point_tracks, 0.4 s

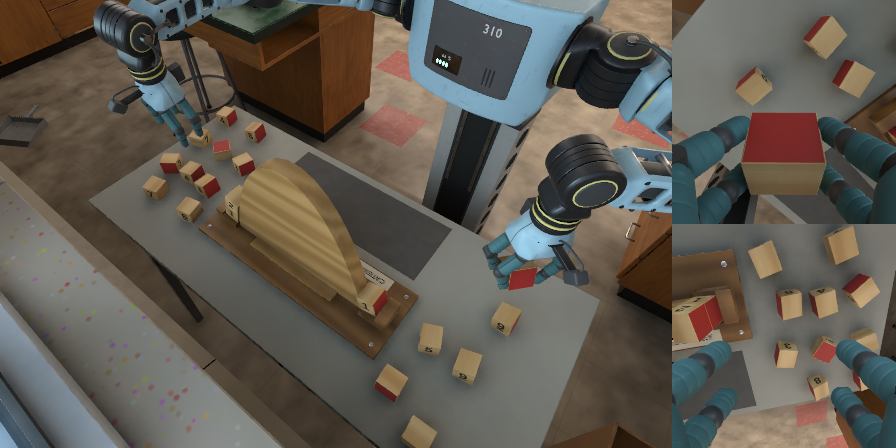R -325 -206 802, 0 44 90, -72 -63 31, 68, tips 19 -42 131, 19 42 131, -19 42 131, -19 -42 131. L 290 75 626, 1 61 79, -99 14 -9, 40, tips 18 28 131, 19 -28 131, -19 -28 131, -19 28 131. Base. Camera 1520, -1 -61 -79
0: (153.0, 78.7, 0.694)
1: (190.4, 135.3, 0.789)
2: (165.2, 112.1, 0.816)
3: (0.019, -0.042, 0.131)
4: (0.019, 0.042, 0.131)
5: (-0.019, 0.042, 0.131)
6: (-0.019, -0.042, 0.131)
10: (546.3, 224.2, 0.531)
11: (497.5, 272.0, 0.624)
12: (532.6, 266.5, 0.629)
13: (0.018, 0.028, 0.131)
14: (0.019, -0.028, 0.131)
15: (-0.019, -0.028, 0.131)
16: (-0.019, 0.028, 0.131)
base: (0.000, 0.000, 0.000)

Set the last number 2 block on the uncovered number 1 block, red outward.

0: (153.5, 78.0, 0.694)
1: (190.9, 134.9, 0.788)
2: (165.4, 111.4, 0.815)
6: (-0.019, -0.043, 0.131)
10: (547.1, 223.3, 0.531)
11: (502.5, 270.6, 0.624)
12: (528.9, 266.5, 0.628)
13: (0.019, 0.019, 0.129)
14: (0.019, -0.014, 0.128)
15: (-0.019, -0.014, 0.128)
16: (-0.019, 0.014, 0.128)
base: (0.063, -0.083, -0.111)
